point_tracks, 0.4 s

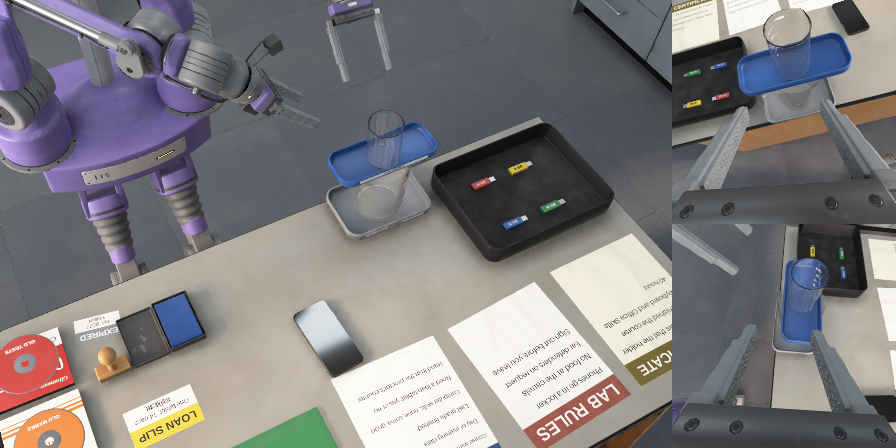R -58 -206 1366, 61 16 78, 46 73 -51, 60. L 61 -306 1509, 27 94 19, -94 30 -15, 80. Camera 1302, 2 -59 -81
0: (257.1, 88.2, 1.272)
1: (293.3, 93.7, 1.386)
2: (312.8, 122.8, 1.345)
10: (350.0, 8.3, 1.487)
11: (342.2, 75.4, 1.502)
12: (389.4, 62.0, 1.517)

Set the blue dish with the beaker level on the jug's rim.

0: (255.4, 88.0, 1.269)
1: (289.8, 90.2, 1.387)
2: (313.7, 125.9, 1.338)
10: (350.0, 8.2, 1.487)
11: (342.2, 75.3, 1.502)
12: (389.4, 61.9, 1.517)
